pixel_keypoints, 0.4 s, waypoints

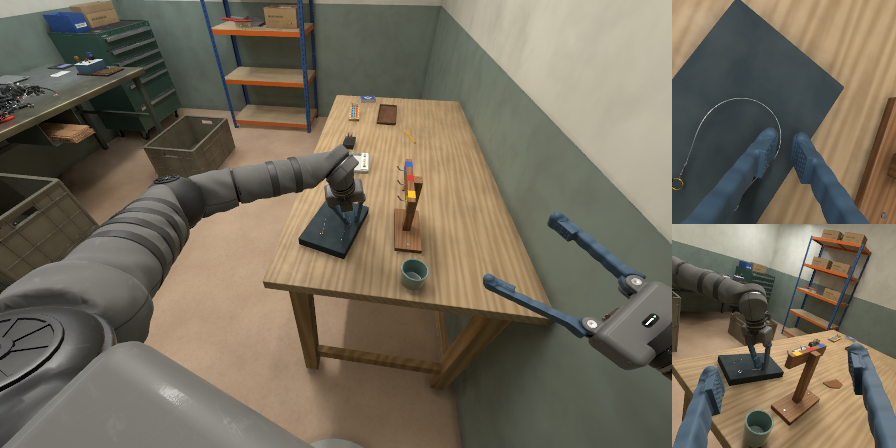R 285 43 410, -52 -55 65, 75 -66 4, 124. L 46 -19 840, 17 45 88, 98 -17 -10, 14. Camera 1430, 0 -71 -70

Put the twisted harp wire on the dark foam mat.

L508453496525483494502489498
